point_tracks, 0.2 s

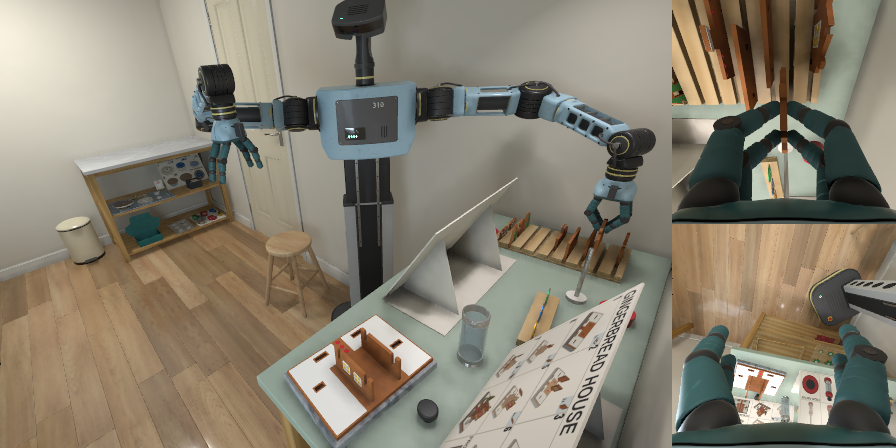R -263 -143 862, 8 89 45, 53 -42 73, 112, tips 19 -66 131, 19 66 131, -19 66 131, -19 -66 131. L 727 2 878, 8 89 45, 69 28 -67, 2, tips 19 9 131, 19 -10 131, -19 -8 131, -19 10 130. Base. Camera 606, -8 -89 -45
0: (225.7, 122.9, 0.807)
1: (216.2, 177.1, 0.814)
2: (253.9, 162.2, 0.910)
3: (0.019, -0.066, 0.131)
4: (0.019, 0.066, 0.131)
5: (-0.019, 0.066, 0.131)
6: (-0.019, -0.066, 0.131)
10: (616.6, 181.9, 0.823)
11: (608.0, 224.9, 0.870)
12: (597.9, 222.6, 0.885)
13: (0.019, 0.009, 0.131)
14: (0.019, -0.010, 0.131)
15: (-0.019, -0.008, 0.131)
16: (-0.019, 0.010, 0.130)
base: (0.000, 0.000, 0.000)

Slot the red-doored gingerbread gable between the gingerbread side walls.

0: (225.5, 123.0, 0.807)
1: (216.1, 177.2, 0.814)
2: (253.8, 162.3, 0.910)
10: (600.9, 177.1, 0.794)
11: (592.2, 221.8, 0.842)
12: (583.0, 219.5, 0.856)
13: (0.019, 0.000, 0.127)
14: (0.019, 0.002, 0.125)
15: (-0.019, 0.004, 0.125)
16: (-0.019, -0.001, 0.125)
